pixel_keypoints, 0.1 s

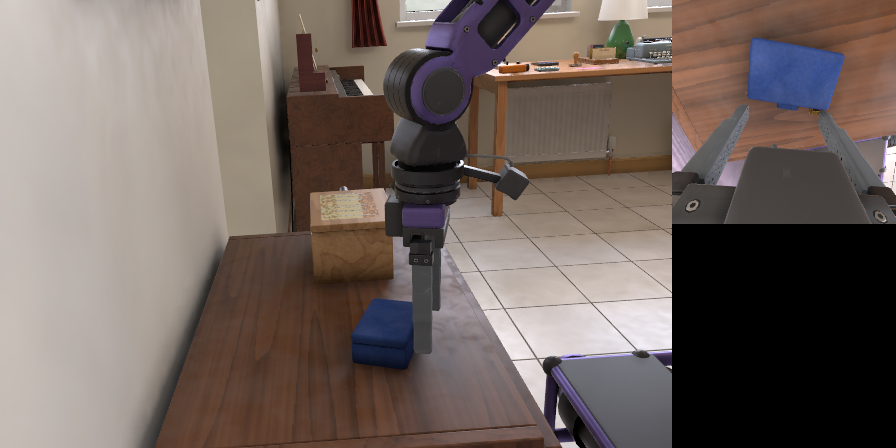R 98 101 645, 6 94 34, 25 -34 91, 80. Camera 1115, -5 -94 -33

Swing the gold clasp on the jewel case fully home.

R590480495
